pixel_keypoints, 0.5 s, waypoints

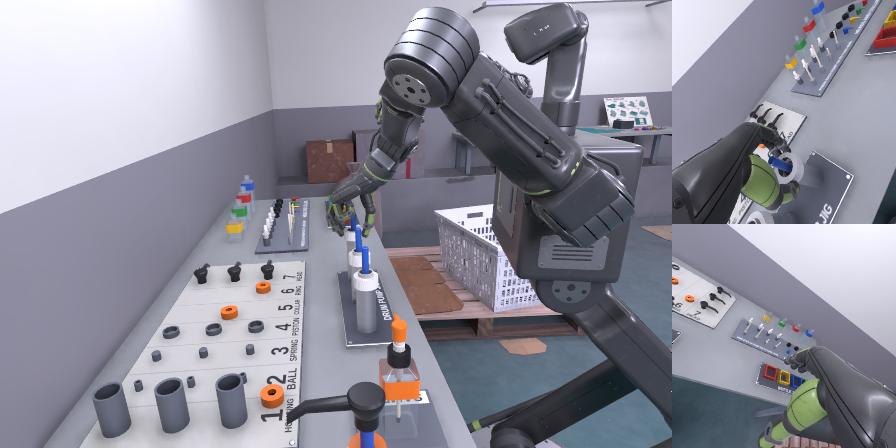R 183 -298 1129, 4 95 31, -98 -2 20, 96, tips 15 -12 123, 21 106 124, 4 106 125, -13 107 122, -28 104 102. L 38 14 881, 4 95 31, 92 9 -39, 37, tips 15 -20 124, 24 -72 125, 6 -72 125, -10 -43 56, -22 -42 51. Base. Camera 413, -4 -95 -31

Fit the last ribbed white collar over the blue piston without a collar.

R563276500583342500543344500 L514442507525522510507518503t501490498i499506499m500505499r500501500l501501501 B500500500
